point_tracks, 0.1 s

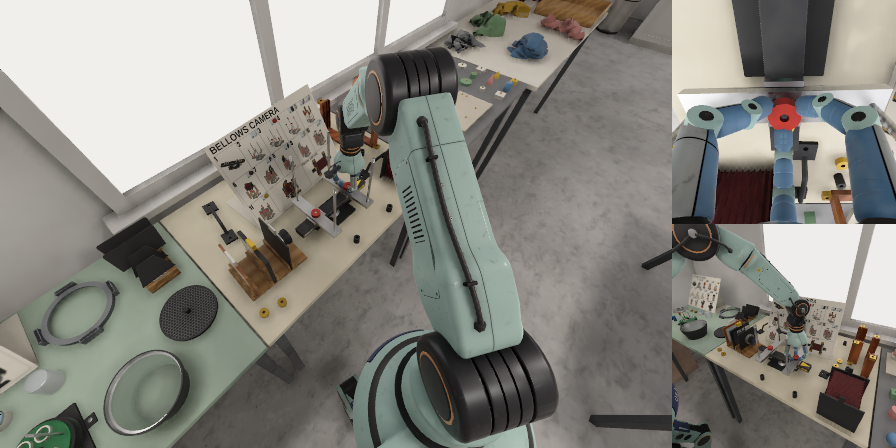R 40 -129 920, 0 56 83, -28 -79 54, 23, tips 0 -20 146, 17 10 146, -17 9 146. Base. Camera 771, 0 -56 -83
0: (348.7, 156.6, 0.820)
1: (349.2, 188.8, 0.908)
2: (345.2, 179.5, 0.931)
3: (0.000, -0.020, 0.146)
4: (0.017, 0.010, 0.146)
5: (-0.017, 0.009, 0.146)
base: (0.000, 0.000, 0.000)

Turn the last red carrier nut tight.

0: (348.6, 156.2, 0.820)
1: (346.3, 186.8, 0.912)
2: (347.3, 180.5, 0.927)
3: (0.000, -0.007, 0.140)
4: (0.002, 0.001, 0.137)
5: (-0.002, 0.001, 0.138)
